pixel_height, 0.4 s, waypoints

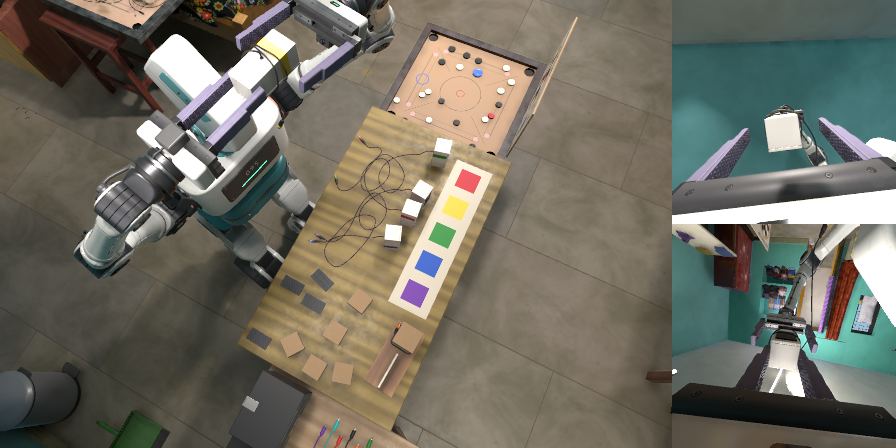R -185 596 432, 64 1 77, -77 0 64, 48. L -142 601 484, -63 -21 -75, -77 0 64, 127. Base. Camera 1416, -7 95 32, 100 7 0

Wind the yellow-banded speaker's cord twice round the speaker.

R244086821501500500491 L260076808476500519500 B500500500
